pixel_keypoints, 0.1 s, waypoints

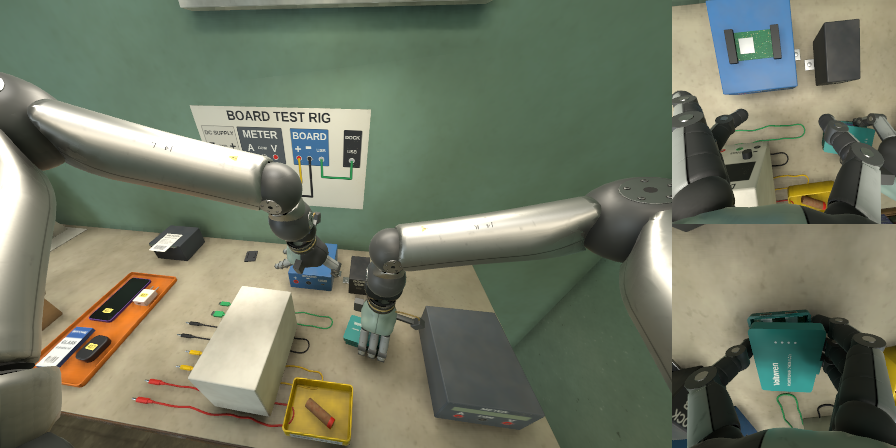R 100 287 574, 2 79 61, -31 58 -75, 62, tips 0 -40 142, 23 39 147, 0 39 147, -23 39 147. L -51 116 589, 11 53 84, 95 19 -25, 83, tips 0 51 145, 23 -98 133, 0 -50 146, -23 -101 131. Base. Camera 594, 0 -81 -59

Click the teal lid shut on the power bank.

R542622489541636501535691476t500489502i500509500m500509500r500509500 L468533501496570502463558499t500500500i500495495m500499500r500498498 B500500500
